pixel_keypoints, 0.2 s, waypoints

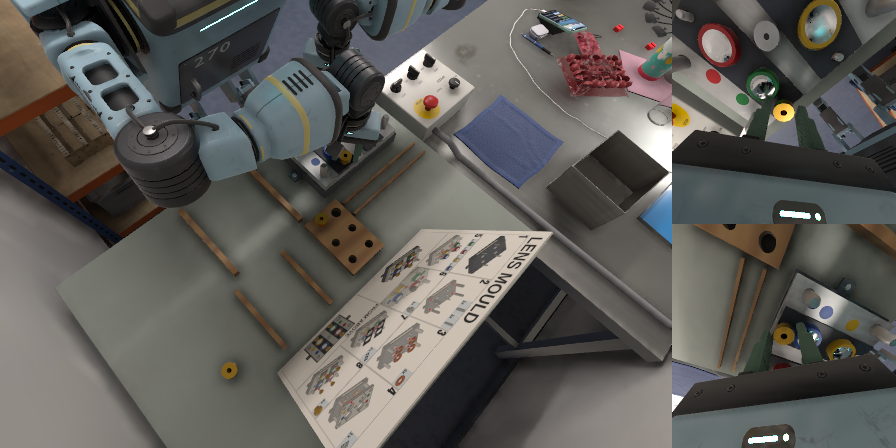R 20 -148 749, -5 39 92, -99 -14 0, 34. L -15 -299 811, -6 40 92, -97 -24 4, 34. Base. Camera 712, 6 -39 -92

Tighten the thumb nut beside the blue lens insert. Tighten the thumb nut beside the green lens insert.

R514340500520391507497401493 L495241500481309494504304506 B500500500
